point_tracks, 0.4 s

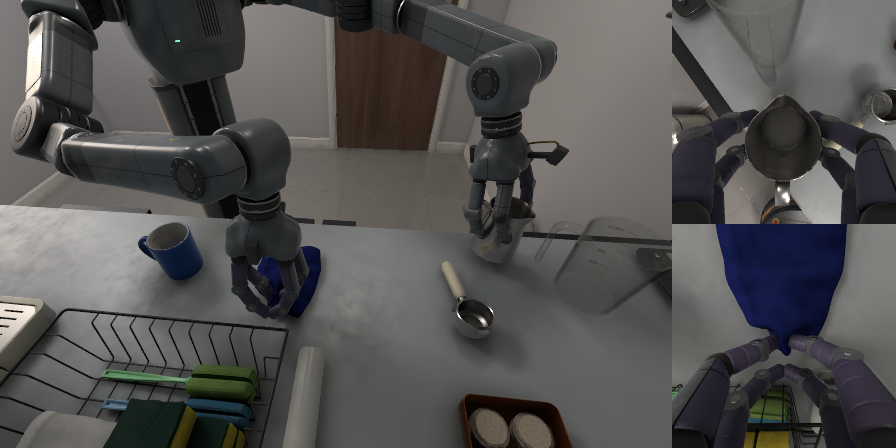R -110 134 535, -1 86 52, 99 6 -9, 7, tips 22 -12 175, 22 14 176, -22 6 176, -22 -7 176. L 322 -3 593, 26 84 47, -69 51 -52, 58, tips 23 38 176, 22 -39 176, -22 -41 176, -22 40 176. Camera 510, -2 -73 -68
0: (264.5, 242.9, 0.473)
1: (264.6, 298.5, 0.537)
2: (279.6, 299.8, 0.534)
3: (0.022, -0.012, 0.175)
4: (0.022, 0.014, 0.176)
5: (-0.022, 0.006, 0.176)
6: (-0.022, -0.007, 0.176)
10: (500.4, 164.0, 0.537)
11: (492.6, 232.1, 0.573)
12: (509.0, 211.9, 0.613)
13: (0.023, 0.038, 0.176)
14: (0.022, -0.039, 0.176)
15: (-0.022, -0.041, 0.176)
16: (-0.022, 0.040, 0.176)

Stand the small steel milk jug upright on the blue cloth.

0: (265.7, 247.1, 0.482)
1: (267.7, 301.7, 0.545)
2: (278.6, 302.6, 0.543)
3: (0.023, 0.003, 0.168)
4: (0.022, -0.009, 0.165)
5: (-0.022, -0.017, 0.164)
6: (-0.022, 0.016, 0.164)
10: (500.4, 163.5, 0.536)
11: (494.2, 229.7, 0.576)
12: (507.5, 213.4, 0.609)
13: (0.022, 0.023, 0.172)
14: (0.023, -0.019, 0.172)
15: (-0.021, -0.019, 0.171)
16: (-0.021, 0.018, 0.171)
